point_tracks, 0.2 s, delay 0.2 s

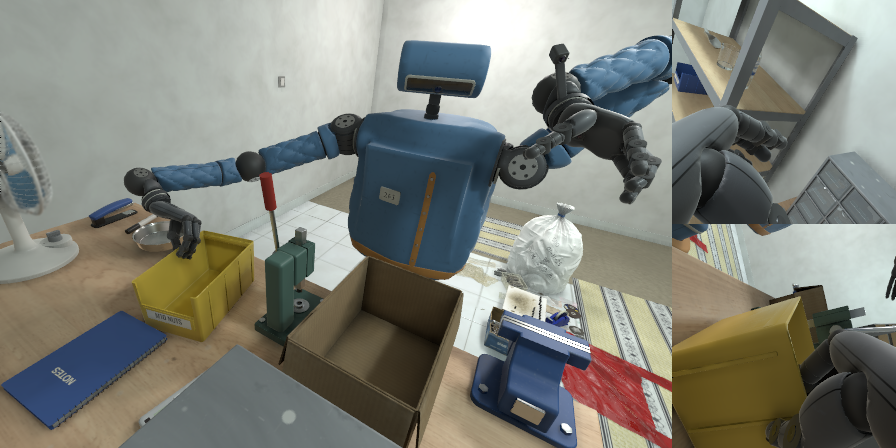R -373 72 772, 10 98 -16, 99 -12 -10, 0, tips 17 38 123, 24 52 125, 6 52 124, -13 51 121. L 326 -82 416, -69 63 -35, -67 -38 63, 96, tips 17 13 122, 29 -106 124, 6 -107 125, -18 -107 121. Camera 1426, 7 -89 -46
0: (182.8, 205.0, 0.792)
1: (180.2, 252.7, 0.773)
2: (187.8, 251.8, 0.771)
3: (0.017, 0.038, 0.123)
4: (0.024, 0.052, 0.125)
5: (0.006, 0.052, 0.124)
6: (-0.013, 0.051, 0.121)
10: (614.1, 115.4, 0.458)
11: (533.4, 150.9, 0.453)
12: (636.1, 173.7, 0.379)
13: (0.017, 0.013, 0.122)
14: (0.029, -0.106, 0.124)
15: (0.006, -0.107, 0.125)
16: (-0.018, -0.107, 0.121)

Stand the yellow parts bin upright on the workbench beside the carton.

0: (182.3, 203.1, 0.789)
1: (179.7, 250.9, 0.771)
2: (187.4, 250.0, 0.769)
3: (0.020, 0.062, 0.112)
4: (0.023, 0.037, 0.118)
5: (0.006, 0.046, 0.120)
6: (-0.013, 0.047, 0.119)
10: (614.1, 115.4, 0.458)
11: (533.4, 150.8, 0.453)
12: (636.1, 173.6, 0.379)
